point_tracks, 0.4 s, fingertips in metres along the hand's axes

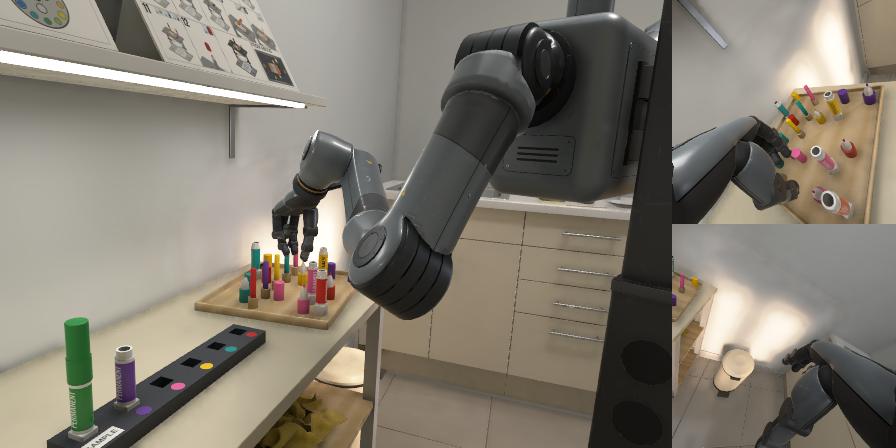R 442 -147 1301, -4 98 19, -70 -16 70, 96, tips 17 -13 122, 29 106 123, 6 107 125, -18 107 121. L -76 53 948, -4 98 18, 61 17 -77, 33, tips 16 -22 123, 26 -71 125, 6 -71 124, -13 -40 67. Base. Camera 358, 4 -98 -18
0: (501.7, 124.0, 1.278)
1: (517.8, 170.7, 1.261)
2: (477.9, 167.3, 1.341)
3 thumb: (0.017, -0.013, 0.122)
4 index: (0.029, 0.106, 0.123)
5 middle: (0.006, 0.107, 0.125)
6 ring: (-0.018, 0.107, 0.121)
10: (298.3, 189.6, 0.926)
11: (303.9, 252.6, 0.927)
12: (289.5, 246.9, 0.968)
13 thumb: (0.016, -0.022, 0.123)
14 index: (0.026, -0.071, 0.125)
15 middle: (0.006, -0.071, 0.124)
16 ring: (-0.013, -0.040, 0.067)
base: (0.000, 0.000, 0.000)

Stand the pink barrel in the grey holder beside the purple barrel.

10: (315.1, 188.5, 0.965)
11: (320.7, 248.9, 0.967)
12: (305.8, 243.7, 1.007)
13 thumb: (0.017, -0.022, 0.123)
14 index: (0.025, -0.071, 0.125)
15 middle: (0.006, -0.072, 0.124)
16 ring: (-0.013, -0.040, 0.066)
